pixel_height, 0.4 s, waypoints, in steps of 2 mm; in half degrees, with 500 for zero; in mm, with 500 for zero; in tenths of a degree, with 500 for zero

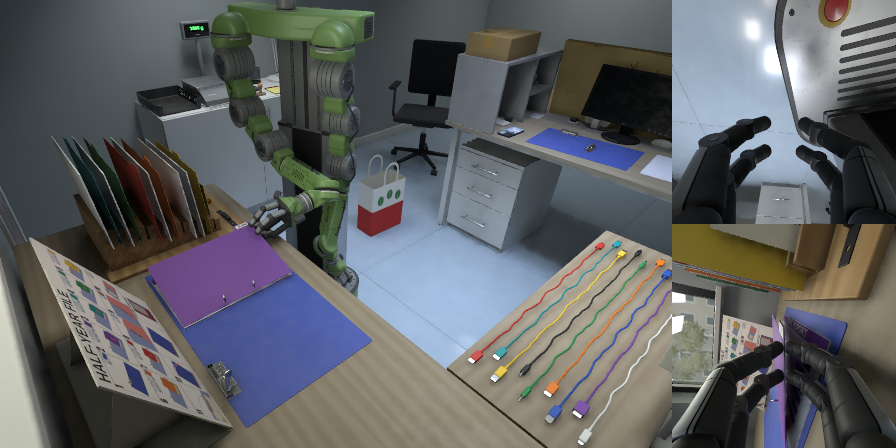R -220 662 977, -78 17 -60, -1 96 29, 0, tips 18 -8 146, 18 8 146, -18 8 146, -18 -8 146. L 34 1172 1344, 26 94 24, -71 2 70, 29, tips 18 23 146, 18 -22 147, -18 -22 147, -18 22 147. Base. Camera 1576, 1 55 84, 100 -1 0

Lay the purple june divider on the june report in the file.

R255231452515506475514t500493500i500509501m500507501r500493500 L340280202500500500501t500500501i500499500m500499500r500501500
